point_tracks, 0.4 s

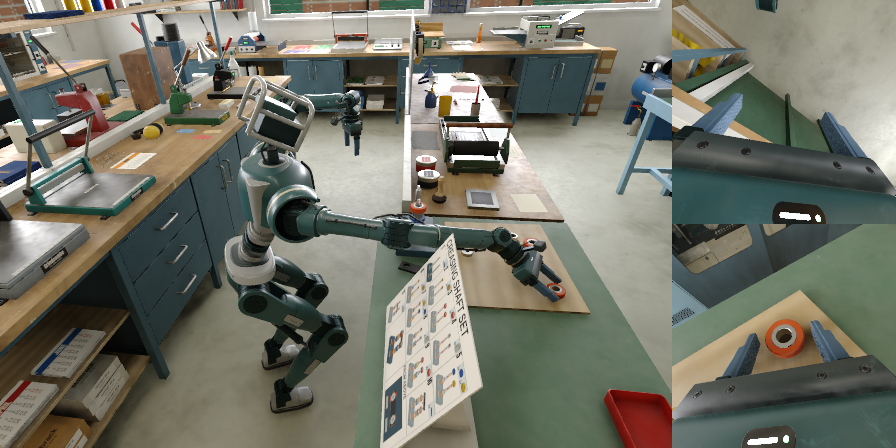R 623 183 1118, 75 66 -7, -50 49 -71, 72. L 70 -333 1714, 4 84 54, -31 -50 81, 110. Base. Camera 807, -4 -84 -54
0: (520.6, 259.3, 1.126)
1: (555.3, 277.8, 1.151)
2: (551.9, 297.4, 1.085)
10: (350.4, 119.8, 1.649)
11: (345.9, 141.8, 1.766)
12: (356.2, 152.1, 1.661)
base: (0.000, 0.000, 0.000)

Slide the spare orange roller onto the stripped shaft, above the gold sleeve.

0: (521.2, 259.7, 1.126)
1: (555.3, 281.5, 1.138)
2: (553.1, 294.1, 1.096)
